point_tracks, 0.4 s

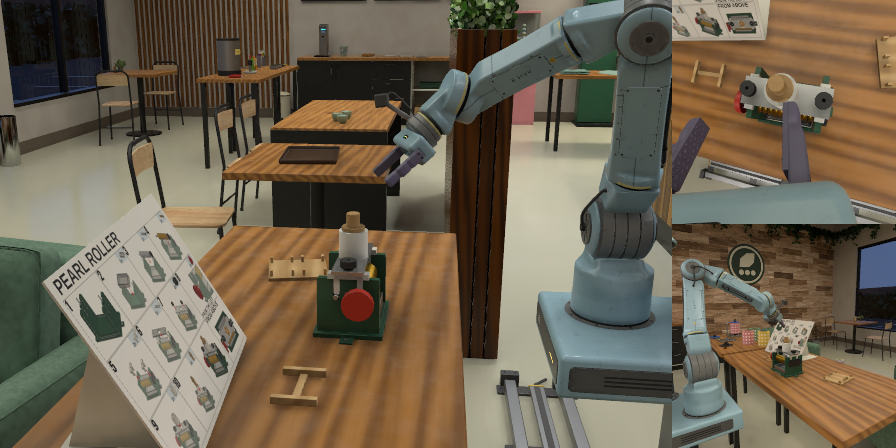R 81 -97 1310, -73 68 3, -20 -26 94, 72. Base. Camera 547, 0 -96 -27
0: (429.1, 123.5, 1.306)
1: (386.8, 174.2, 1.267)
2: (373.6, 164.2, 1.353)
base: (0.000, 0.000, 0.000)

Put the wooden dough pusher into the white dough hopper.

done
